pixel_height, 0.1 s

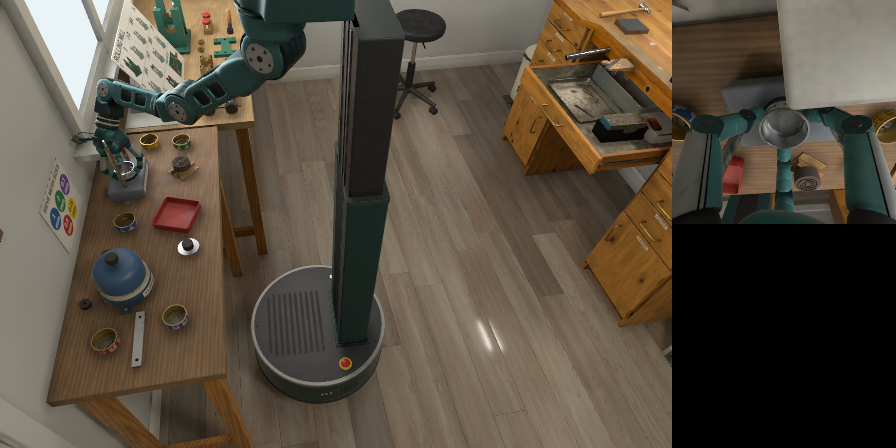R -618 984 1019, 2 100 1, 42 -1 91, 52, tips 0 -34 152, 30 18 152, -29 17 153. Base. Camera 1048, 2 77 64, 100 -2 0

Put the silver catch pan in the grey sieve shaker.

R124168063500500500486t500512496i483491494m517491494 B500500500
